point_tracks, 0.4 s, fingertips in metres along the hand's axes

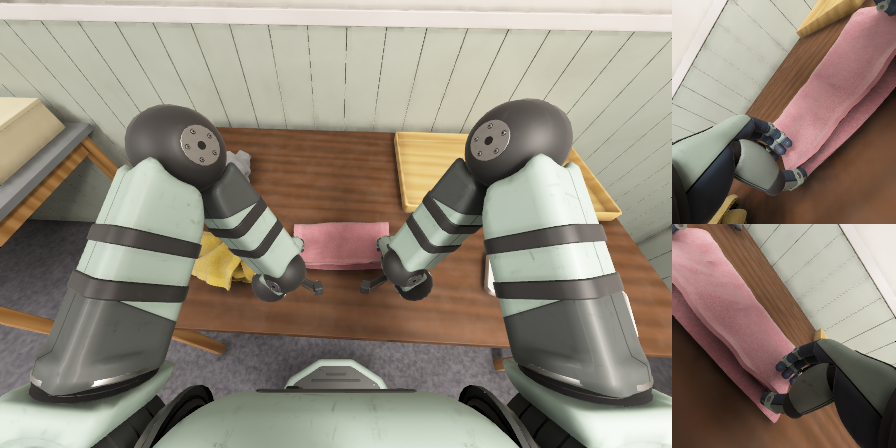R 123 86 661, 0 39 92, -7 -92 39, 31, tips 13 18 104, 18 61 105, 3 61 105, -11 60 102. L -99 89 657, 1 39 92, -7 92 -39, 31, tips 12 -18 104, 18 -61 105, 3 -61 105, -11 -61 103. Base. Head 0 55. Camera 623, 0 -57 -82
0: (390.5, 241.0, 0.550)
1: (382.5, 264.8, 0.651)
2: (379.8, 246.3, 0.670)
3 thumb: (0.013, 0.018, 0.104)
4 index: (0.018, 0.061, 0.105)
5 middle: (0.003, 0.061, 0.105)
6 ring: (-0.011, 0.060, 0.102)
10: (289.9, 241.8, 0.547)
11: (296.5, 265.9, 0.647)
12: (298.9, 247.3, 0.667)
13 thumb: (0.012, -0.018, 0.104)
14 index: (0.018, -0.061, 0.105)
15 middle: (0.003, -0.061, 0.105)
16 ring: (-0.011, -0.061, 0.103)
base: (0.000, 0.000, 0.000)
head: (0.001, 0.961)

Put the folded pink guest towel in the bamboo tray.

0: (390.6, 242.4, 0.545)
1: (383.1, 270.4, 0.639)
2: (380.0, 251.9, 0.663)
3 thumb: (0.013, 0.017, 0.105)
6 ring: (-0.011, 0.061, 0.102)
10: (289.8, 242.4, 0.543)
11: (296.1, 270.8, 0.635)
12: (298.8, 252.7, 0.660)
13 thumb: (0.013, -0.018, 0.104)
15 middle: (0.004, -0.060, 0.105)
16 ring: (-0.010, -0.061, 0.102)
